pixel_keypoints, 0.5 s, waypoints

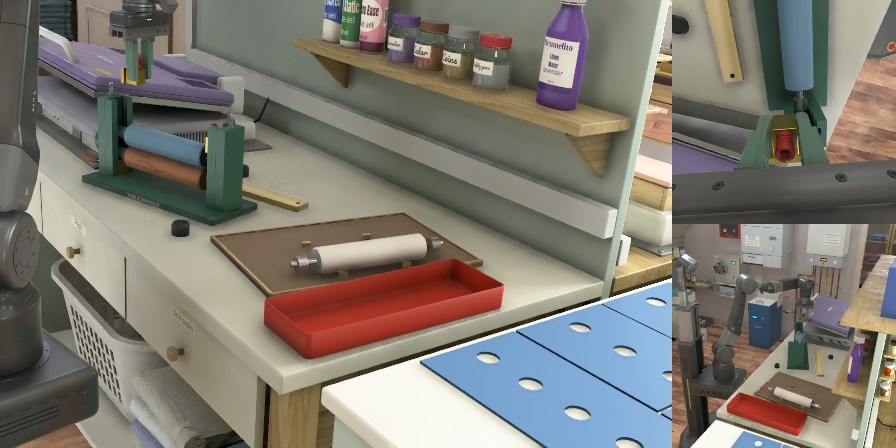R -384 -294 1689, -8 93 35, -57 25 -79, 24. Camera 570, 7 -93 -35

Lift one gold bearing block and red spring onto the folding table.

R356229552358316545351318557
